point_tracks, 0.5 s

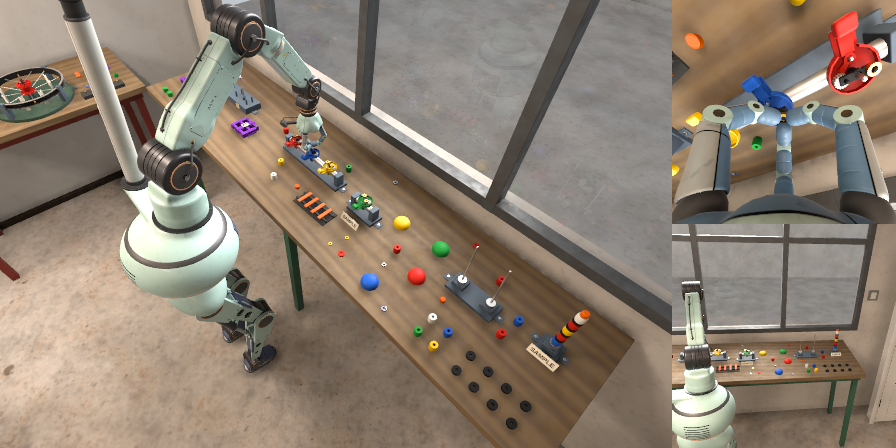R -95 -291 1467, 0 64 77, 35 -72 60, 8, tips 0 -13 132, 10 6 132, -10 5 132. Base. Camera 1021, 0 -64 -76
0: (307.9, 118.5, 1.375)
1: (308.3, 147.7, 1.459)
2: (311.2, 143.3, 1.475)
3: (0.000, -0.013, 0.132)
4: (0.010, 0.006, 0.132)
5: (-0.010, 0.005, 0.132)
base: (0.000, 0.000, 0.000)

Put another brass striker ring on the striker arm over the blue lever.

0: (308.1, 120.7, 1.382)
1: (308.7, 149.3, 1.467)
2: (311.1, 145.5, 1.481)
3: (0.000, -0.012, 0.131)
4: (0.009, 0.005, 0.131)
5: (-0.008, 0.004, 0.131)
